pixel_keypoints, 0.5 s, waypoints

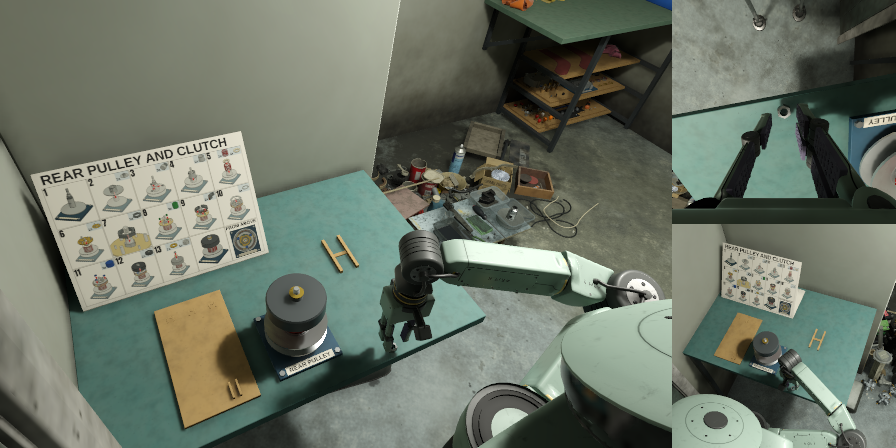R 122 228 911, -7 70 71, -96 15 -24, 31. Base. Camera 1699, 7 -70 -71

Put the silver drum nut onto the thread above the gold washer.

R566628527567671526545683522 B500500500
